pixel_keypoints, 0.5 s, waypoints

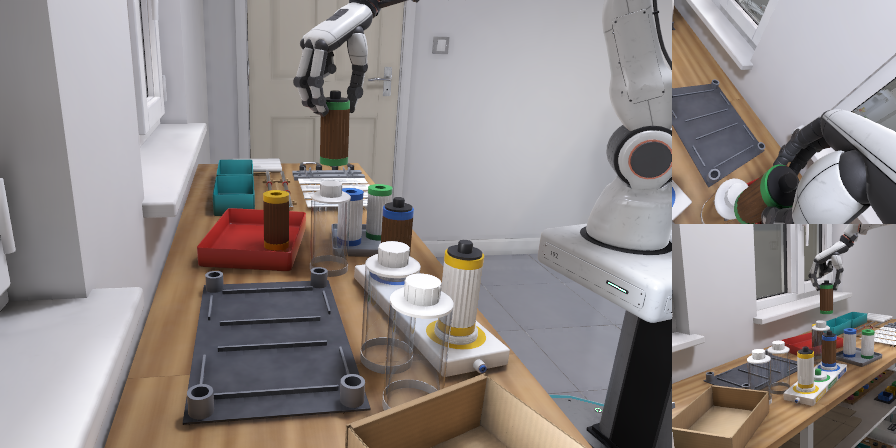R -2 -237 1094, -1 95 32, -84 17 -52, 48, tips 21 31 176, 34 101 178, 9 100 178, -14 61 79, -31 60 72. Base. Camera 484, 3 -94 -33

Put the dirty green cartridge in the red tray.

R445223640457306626434306647t503530493i498483497m500486496r500500500l501500500 B500500500
